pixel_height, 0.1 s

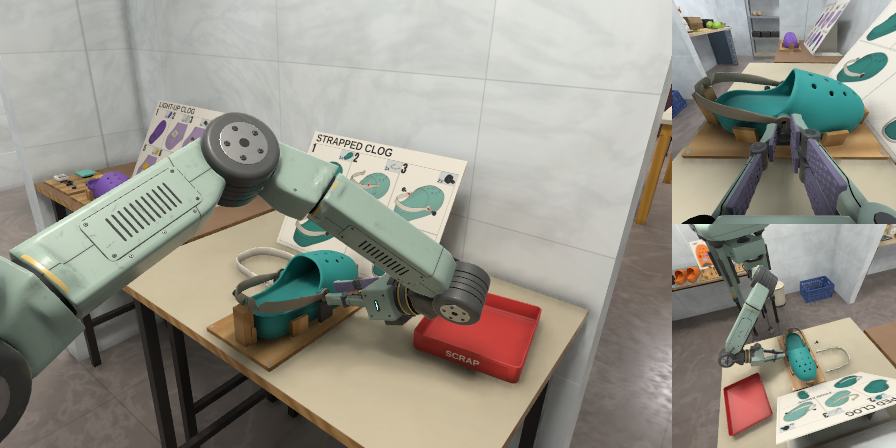R 11 453 723, -70 40 60, 65 -1 76, 16. Base. Camera 527, 0 40 92, 100 -1 0

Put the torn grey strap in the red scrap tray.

R343298072499500498485 B500500500
